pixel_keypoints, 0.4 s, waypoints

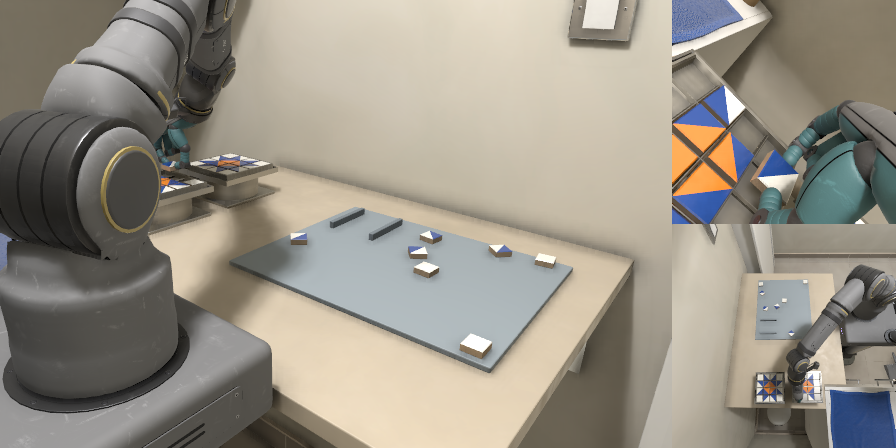R -297 -102 974, -3 93 37, -78 -25 57, 13, tips 15 21 91, 15 55 92, 5 38 53. Base. Camera 346, 3 -93 -36

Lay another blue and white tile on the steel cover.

R333329507342428510335425502t498505497i501493497m500499501 B500500500
